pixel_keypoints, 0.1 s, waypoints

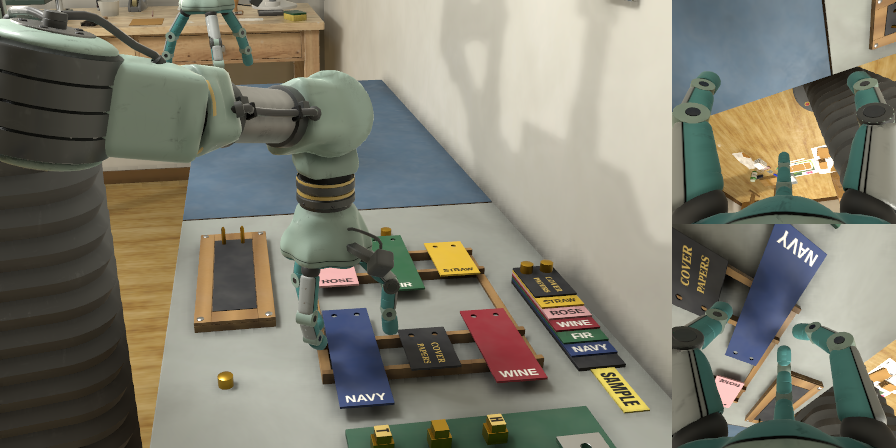R -10 114 787, 0 92 40, -99 5 -10, 57, tips 0 -70 147, 17 10 147, -17 10 147. L -214 -272 1225, 1 92 40, 31 38 -87, 142, tips 0 82 147, 71 -41 147, -71 -41 147. Base. Camera 1295, -1 -91 -40

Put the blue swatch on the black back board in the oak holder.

R490510501523654501459661502t500500500i501500501m499500501 L368155505380277506366250505 B500500500
